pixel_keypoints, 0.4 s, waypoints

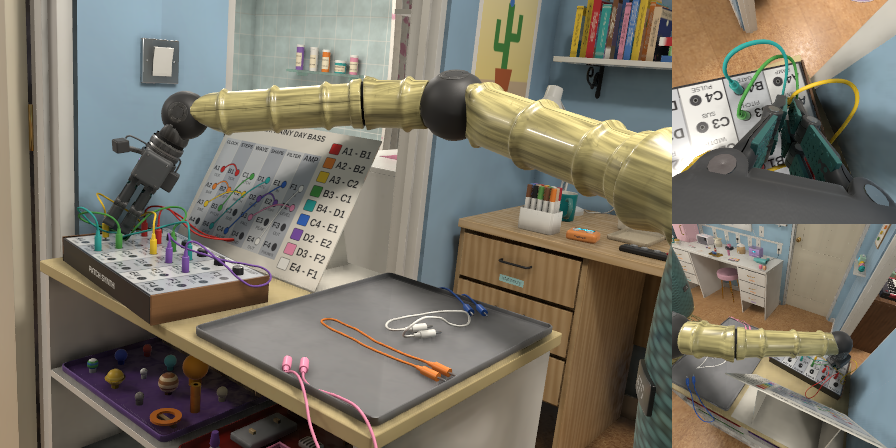R -400 -7 1263, -55 83 11, -17 -24 96, 6. Base. Camera 1217, 8 -97 -23

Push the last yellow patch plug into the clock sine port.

R317424503284507505286504501
